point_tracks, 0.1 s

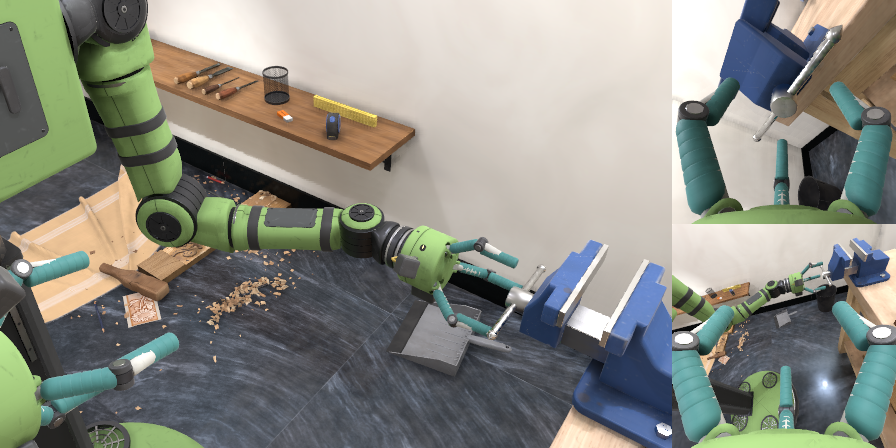R -161 77 499, 57 -27 78, 82 8 -57, 102. L 223 92 858, 81 36 -47, -51 83 -24, 96. Camera 1527, -1 -79 -61
0: (-40.3, 401.7, 0.406)
1: (72.9, 312.1, 0.534)
2: (176.1, 340.2, 0.464)
10: (426.5, 258.5, 0.914)
11: (487.2, 333.4, 0.844)
12: (527.3, 256.7, 0.872)

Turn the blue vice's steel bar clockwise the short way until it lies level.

0: (-41.9, 400.1, 0.406)
1: (71.6, 311.0, 0.534)
2: (174.6, 338.8, 0.464)
10: (390.1, 242.2, 0.942)
11: (444.9, 315.3, 0.871)
12: (487.1, 237.8, 0.900)
